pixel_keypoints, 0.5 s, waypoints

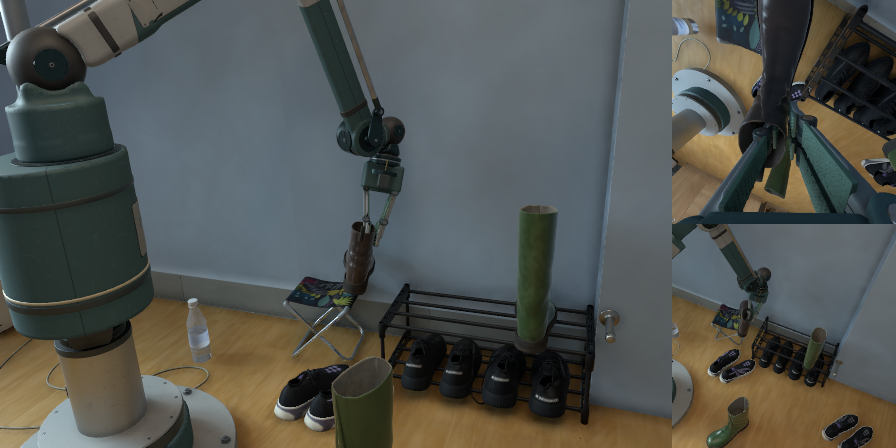R 101 39 1591, -17 98 4, 98 17 7, 14. Camera 1002, -6 -94 -33

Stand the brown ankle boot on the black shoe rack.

R597483452589547458596548453
